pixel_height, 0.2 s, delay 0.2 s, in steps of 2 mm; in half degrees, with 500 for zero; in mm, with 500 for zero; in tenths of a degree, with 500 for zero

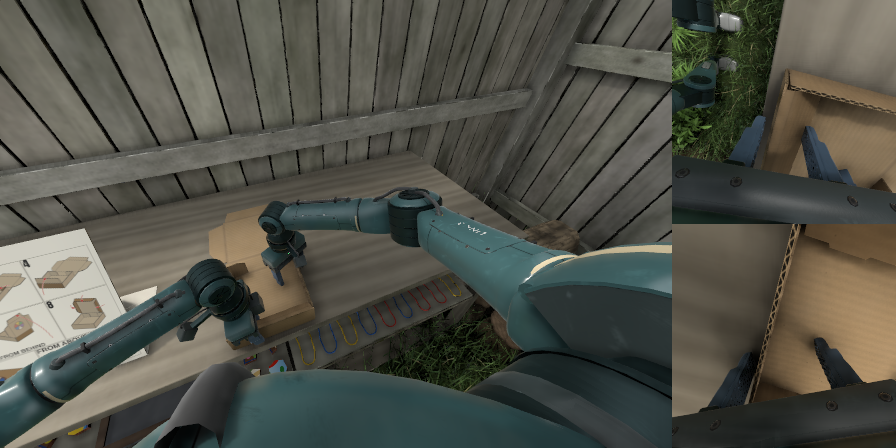R -130 571 407, 3 100 1, -62 3 -78, 70. L -182 549 235, 11 99 6, -40 -1 92, 44. Base. Camera 1407, 0 69 73, 100 0 0

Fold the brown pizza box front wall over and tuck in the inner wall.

R290272416501500499501 L256331427498500501492 B500500500
